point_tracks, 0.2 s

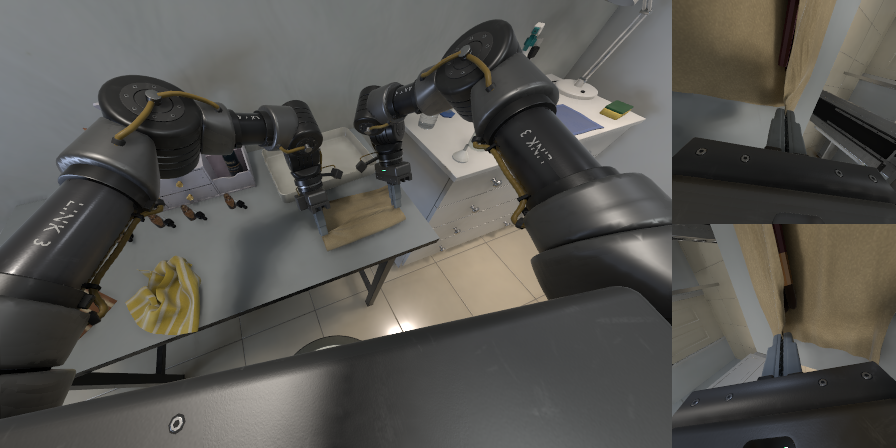R 179 -62 667, 23 89 41, -35 -31 88, 2. L -36 17 613, 23 88 41, 35 32 -88, 2. Base. Head -11 55. Camera 562, 0 -57 -82
0: (390.0, 162.1, 0.619)
1: (397.4, 203.1, 0.658)
2: (393.0, 201.4, 0.677)
10: (310.0, 187.6, 0.564)
11: (323.1, 230.6, 0.603)
12: (320.8, 227.8, 0.622)
base: (0.000, 0.000, 0.000)
head: (-0.189, 0.967)

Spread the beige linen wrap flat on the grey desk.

0: (387.0, 163.1, 0.634)
1: (395.2, 203.1, 0.670)
2: (391.3, 201.7, 0.689)
10: (309.2, 188.2, 0.579)
11: (322.2, 230.3, 0.616)
12: (320.1, 228.1, 0.634)
